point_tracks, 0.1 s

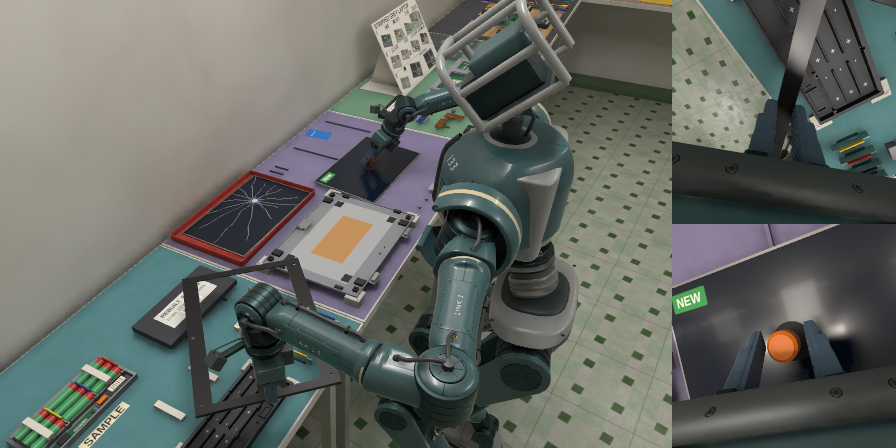R 102 -203 1771, -49 62 61, 51 -36 78, 41. L -117 296 1000, 1 80 60, -27 -58 77, 16. Base. Camera 937, -1 -80 -60
0: (388.5, 130.5, 1.698)
1: (363.0, 160.9, 1.747)
2: (372.0, 155.6, 1.794)
10: (263.5, 344.8, 0.928)
11: (267.2, 382.3, 1.014)
12: (270.9, 398.5, 0.986)
base: (0.000, 0.000, 0.000)

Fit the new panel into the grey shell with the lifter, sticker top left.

0: (388.7, 131.2, 1.695)
1: (363.3, 161.3, 1.748)
2: (372.3, 155.3, 1.794)
10: (263.5, 344.8, 0.928)
11: (267.9, 385.7, 1.008)
12: (270.0, 394.8, 0.992)
